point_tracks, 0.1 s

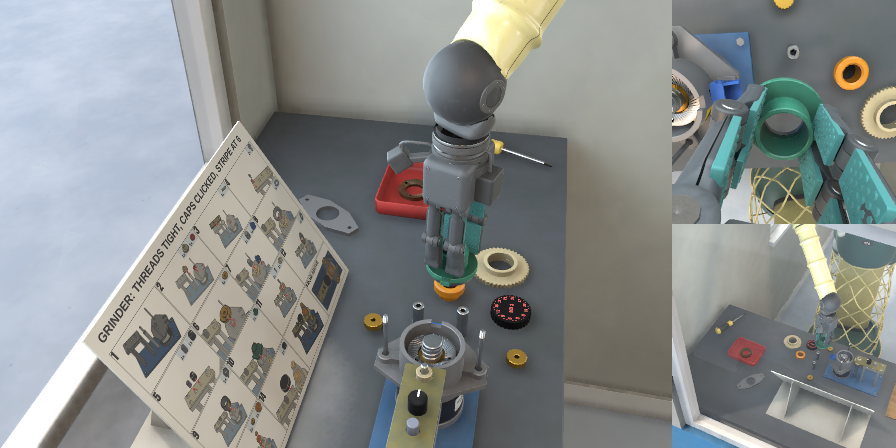R 149 29 880, 6 77 63, 56 -55 62, 38. Base. Camera 760, -5 -78 -63
0: (457.8, 168.1, 0.805)
1: (442.1, 259.3, 0.862)
2: (462.8, 233.4, 0.898)
base: (0.000, 0.000, 0.000)

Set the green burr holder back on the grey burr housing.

0: (449.9, 187.0, 0.759)
1: (441.6, 272.6, 0.828)
2: (448.8, 262.5, 0.841)
